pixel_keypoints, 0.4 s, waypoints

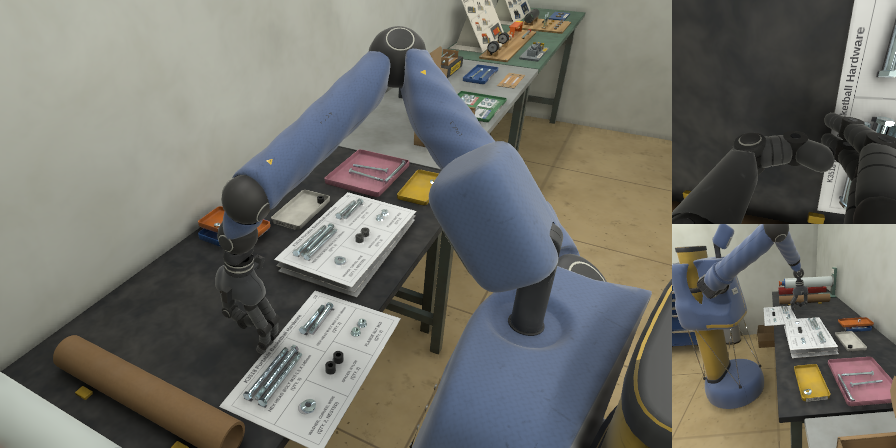R -209 232 1203, -8 81 59, 87 34 -35, 10, tips 0 31 124, 15 63 178, -15 64 178. Base. Camera 881, -2 -83 -55

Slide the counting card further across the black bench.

R408594491405651491413656493t500498498i500487500m500487500 B500500500
